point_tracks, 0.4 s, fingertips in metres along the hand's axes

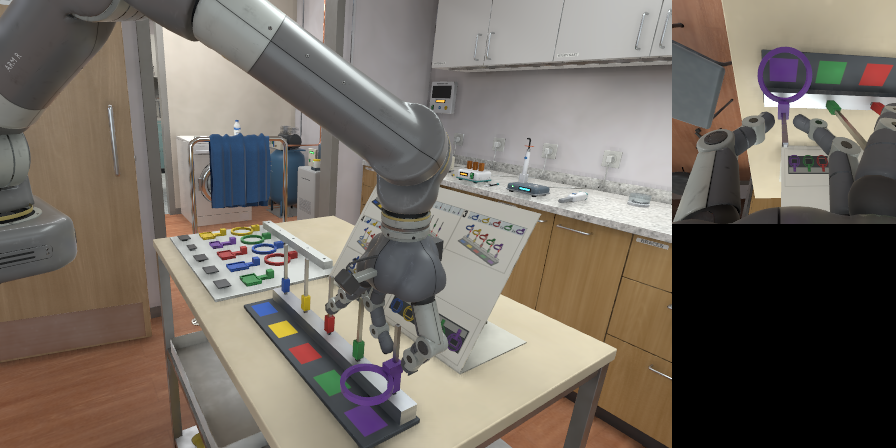R 87 173 562, 1 93 37, -55 -30 78, 25, tips 0 -25 176, 30 124 158, 0 23 178, -30 125 157. Base. Camera 431, 5 -96 -29
0: (401.5, 271.1, 0.518)
1: (408.1, 356.4, 0.545)
2: (386.8, 339.0, 0.580)
3 thumb: (0.000, -0.025, 0.176)
4 index: (0.030, 0.124, 0.158)
5 middle: (0.000, 0.023, 0.178)
6 ring: (-0.030, 0.125, 0.157)
base: (0.000, 0.000, 0.000)

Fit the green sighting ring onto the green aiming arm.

0: (402.3, 210.1, 0.505)
1: (409.1, 300.6, 0.531)
2: (387.1, 286.1, 0.566)
3 thumb: (0.000, -0.024, 0.176)
4 index: (0.030, 0.124, 0.157)
